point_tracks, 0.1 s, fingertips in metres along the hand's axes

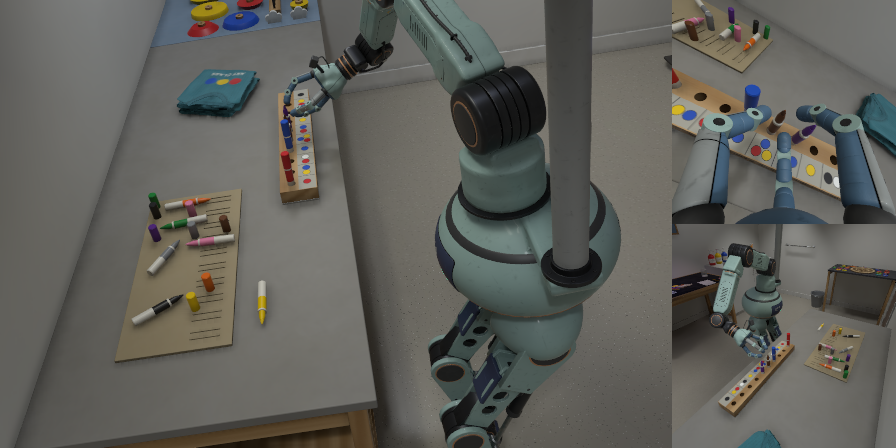R -105 -295 1636, -79 57 21, -15 -52 84, 34, tips 0 -25 147, 21 13 146, -21 12 147. Base. Camera 1720, -13 -76 -64
0: (331.0, 77.7, 1.611)
1: (294.6, 110.7, 1.613)
2: (292.6, 103.1, 1.659)
3 thumb: (0.000, -0.025, 0.147)
4 index: (0.021, 0.013, 0.146)
5 middle: (-0.021, 0.012, 0.147)
base: (0.000, 0.000, 0.000)

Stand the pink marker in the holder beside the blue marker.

0: (320.5, 66.3, 1.545)
1: (287.5, 105.7, 1.560)
2: (288.5, 99.4, 1.608)
3 thumb: (0.000, -0.026, 0.147)
4 index: (0.022, 0.013, 0.147)
